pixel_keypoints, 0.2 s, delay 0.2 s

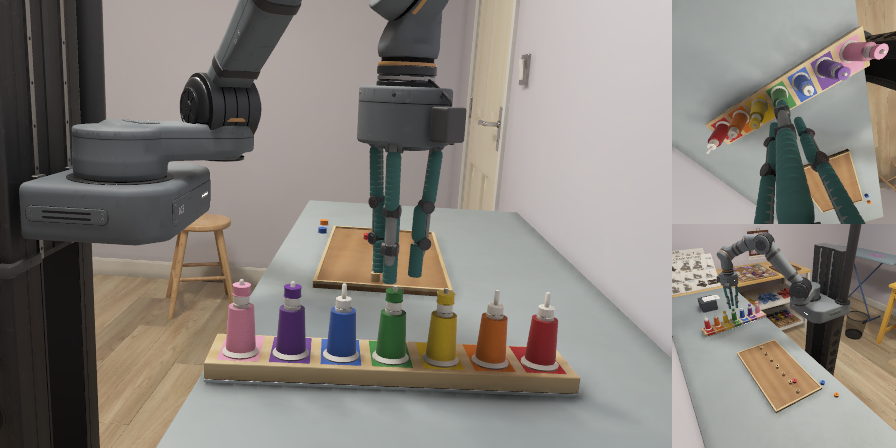R 67 47 716, -4 98 21, -98 0 -21, 33. Base. Camera 335, 5 -97 -22

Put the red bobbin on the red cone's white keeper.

R558373624572512623531515617 B500500500
